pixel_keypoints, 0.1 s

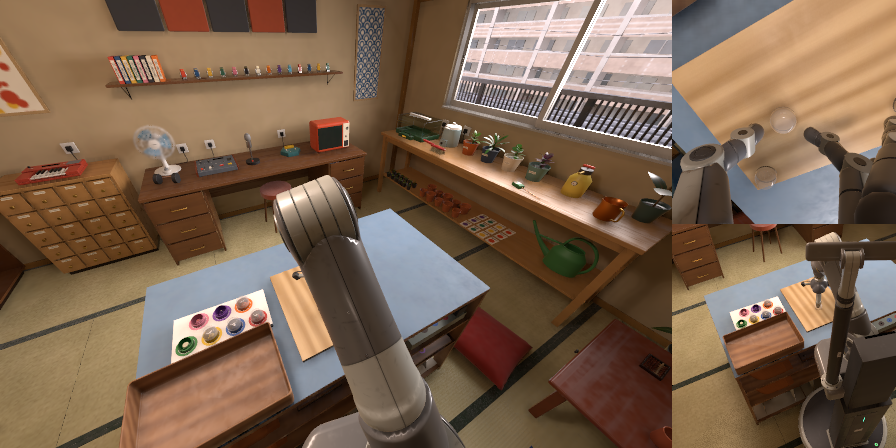R -44 280 901, 0 78 63, 1 -63 78, 54, tips 0 -39 176, 30 125 157, 0 38 178, -30 125 157. Base. Camera 854, 0 -79 -61

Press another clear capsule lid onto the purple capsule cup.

R486579501487625496488595506t500500500i500500500m500501500r500500500
